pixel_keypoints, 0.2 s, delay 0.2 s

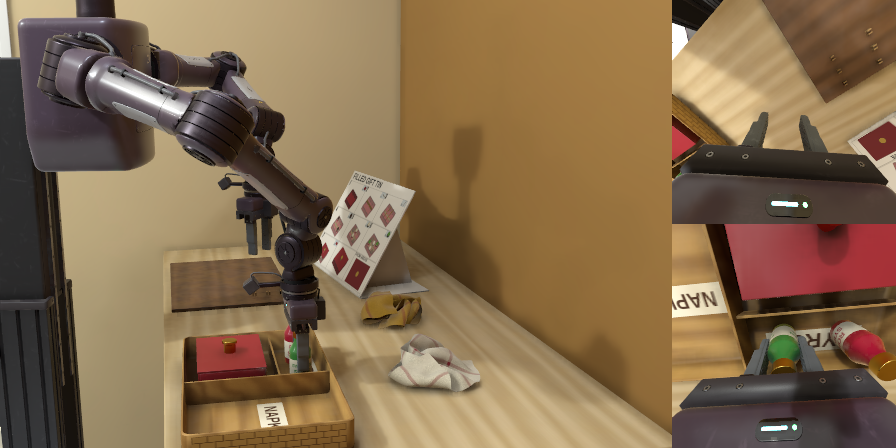R -64 248 1421, 1 98 20, -18 -19 96, 39. L -175 53 1786, 1 98 20, 49 -18 86, 45. Base. Camera 573, -1 -98 -20

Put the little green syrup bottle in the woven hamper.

R463608500468713493461690507 L422456500
